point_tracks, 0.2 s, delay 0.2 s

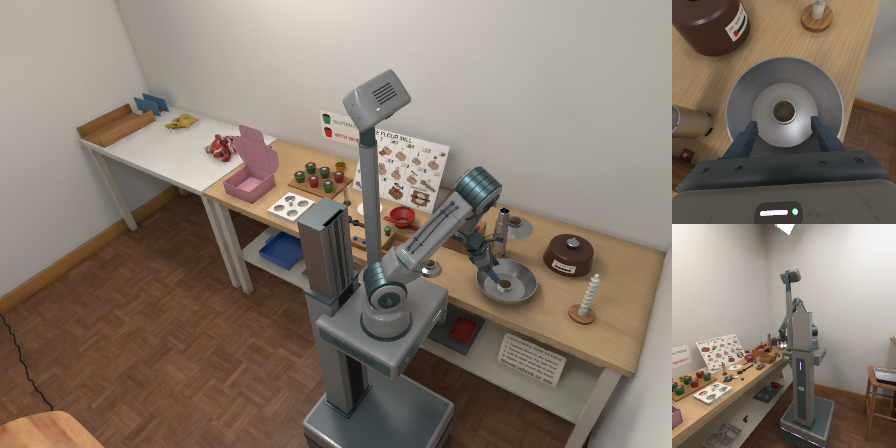R 565 167 1599, 63 66 42, -19 65 -74, 76. Base. Camera 2069, -10 -76 -64
0: (478.3, 248.6, 1.549)
1: (494.1, 260.6, 1.635)
2: (496.2, 280.3, 1.564)
base: (0.000, 0.000, 0.000)

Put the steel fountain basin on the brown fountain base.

0: (479.5, 250.1, 1.552)
1: (495.2, 261.9, 1.638)
2: (497.3, 281.6, 1.567)
